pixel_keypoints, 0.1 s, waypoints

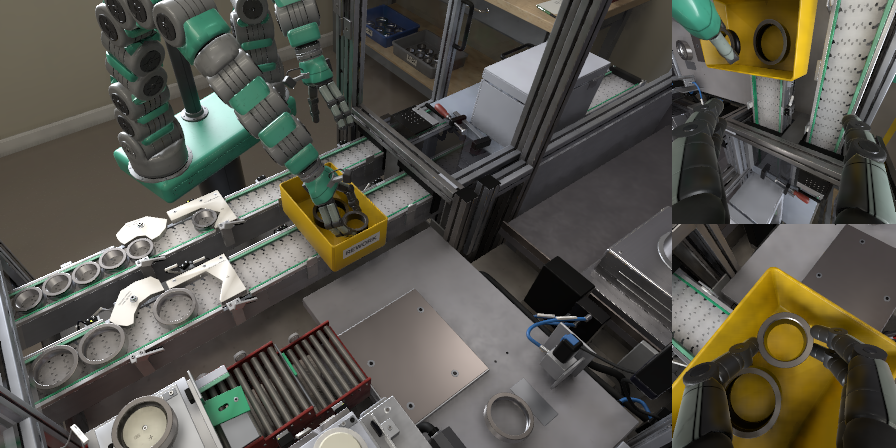R 37 -10 1044, 57 66 49, -30 72 -62, 53, tips 0 -34 145, 12 36 147, -12 35 146. L -15 -251 1102, 29 85 44, -50 -26 83, 126, tips 0 75 146, 12 -74 147, -12 -74 147. Camera 929, 0 -65 -76

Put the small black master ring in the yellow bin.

R485456532517495525511522535t500529490i500473493m500477495 L478269501479340500508347500t500500499i500500500m500500500
